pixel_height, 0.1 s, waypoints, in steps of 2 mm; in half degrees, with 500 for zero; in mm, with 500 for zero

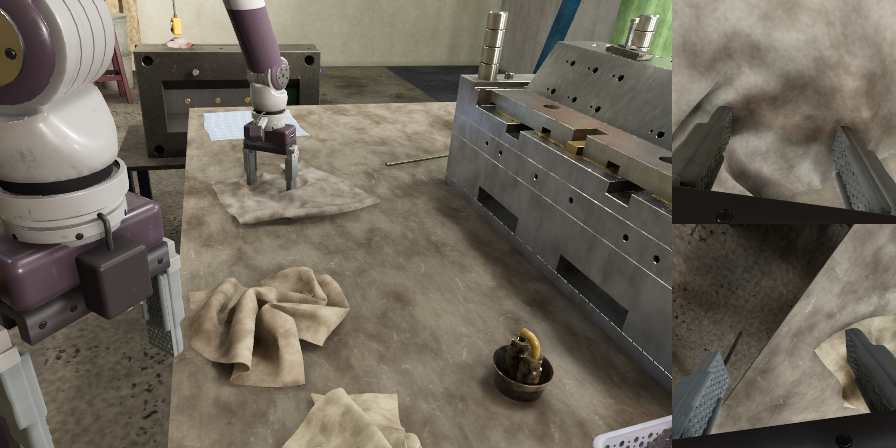R -148 261 259, 0 100 0, 53 0 85, 94. L -119 424 982, 0 100 1, -94 0 34, 80. Camera 1198, 2 47 88, 100 -4 0

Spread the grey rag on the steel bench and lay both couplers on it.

R104377468500500500500 L266184386500528500500
